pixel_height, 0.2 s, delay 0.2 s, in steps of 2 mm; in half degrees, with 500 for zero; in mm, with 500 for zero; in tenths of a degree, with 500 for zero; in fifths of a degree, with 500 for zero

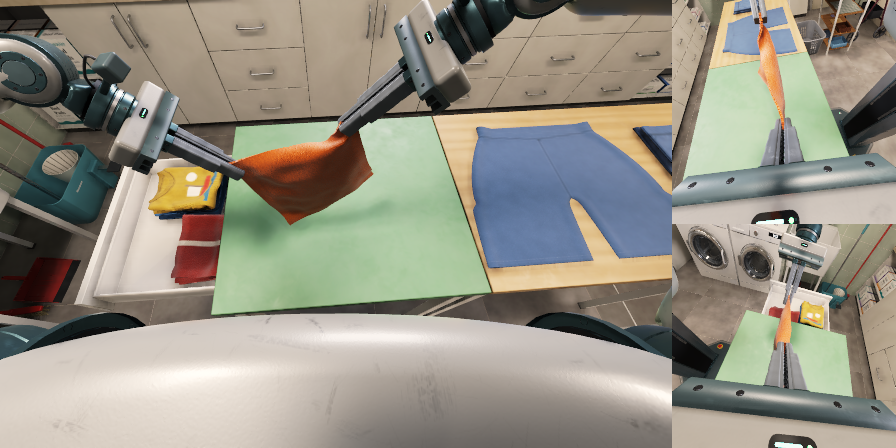R 20 299 328, -70 72 -5, -15 -8 99, 3. L -183 383 303, 68 73 1, 3 -2 -100, 3. Base. Head 0 63. Camera 1468, 0 89 45, 100 0 0

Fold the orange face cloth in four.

R335141571489510514501 L214167549500498522501 B500500500
